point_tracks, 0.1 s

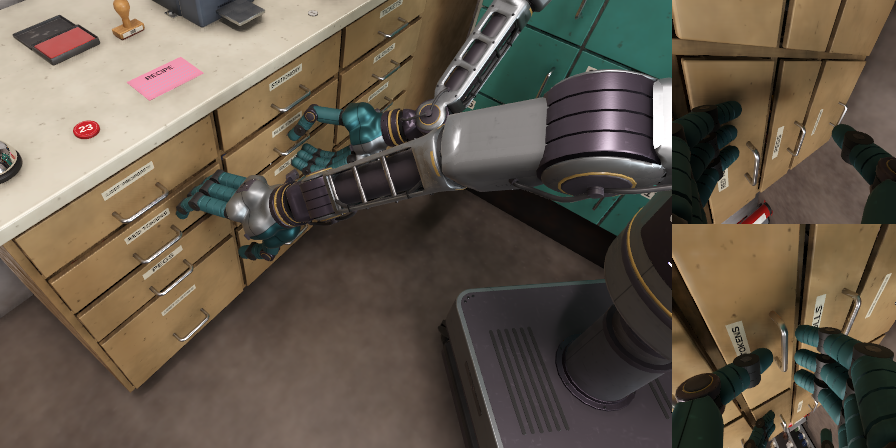R -87 -204 1230, -89 8 45, 33 79 52, 30, tips 0 -31 232, 37 28 235, 0 28 235, -37 28 235. L -256 5 1076, -69 16 71, 60 68 42, 138, tips 0 85 232, 37 -71 234, 0 -82 235, -37 -83 235. Camera 899, 6 -60 -79
0: (343.1, 136.1, 1.176)
1: (297.6, 135.1, 1.217)
2: (304.8, 152.2, 1.243)
3: (0.000, -0.031, 0.232)
4: (0.037, 0.028, 0.235)
5: (0.000, 0.028, 0.235)
6: (-0.037, 0.028, 0.235)
10: (251.2, 216.2, 0.991)
11: (244.8, 248.6, 1.110)
12: (195.7, 200.7, 1.042)
13: (0.000, 0.085, 0.232)
14: (0.037, -0.071, 0.234)
15: (0.000, -0.082, 0.235)
16: (-0.037, -0.083, 0.235)

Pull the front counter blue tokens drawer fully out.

0: (340.7, 136.5, 1.181)
1: (295.6, 135.6, 1.222)
2: (302.8, 152.5, 1.248)
4: (0.037, 0.027, 0.235)
5: (0.000, 0.027, 0.235)
6: (-0.037, 0.028, 0.234)
10: (252.4, 215.9, 0.998)
11: (247.4, 249.7, 1.115)
12: (197.3, 202.1, 1.051)
14: (0.037, -0.095, 0.234)
15: (0.000, -0.083, 0.234)
16: (-0.037, -0.083, 0.234)
